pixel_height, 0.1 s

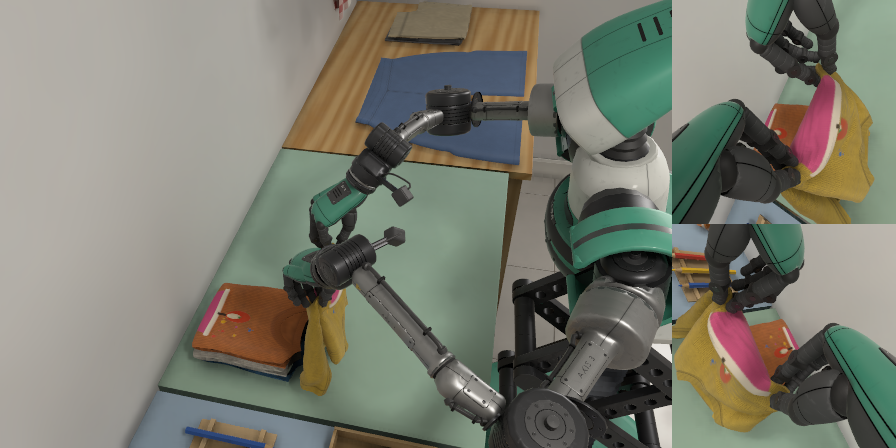R -49 824 812, -5 100 1, -93 -5 -36, 2, tips 13 38 125, 22 54 126, 4 55 127, -13 47 121, -27 49 110. L -75 828 701, -5 100 2, 56 4 -83, 0, tips 15 -36 125, 20 -51 126, 5 -51 125, -13 -47 122, -28 -49 109. Base. Camera 1067, -4 68 73, 100 6 0

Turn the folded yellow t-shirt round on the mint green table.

R333246243500500500498t507534485i498480491m501487493r500500500l500500500 L319295239t503466484i500519492m500508496r500500500l500500500 B500500500
